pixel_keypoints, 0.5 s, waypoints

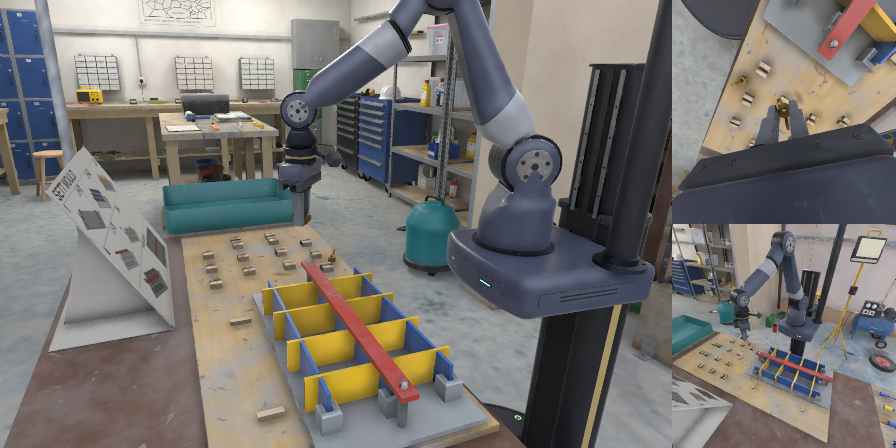R -72 -12 953, -1 95 33, -34 30 -89, 17. Base. Camera 434, 1 -95 -32

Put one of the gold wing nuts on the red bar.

R472434401474523398470528412 B500500500
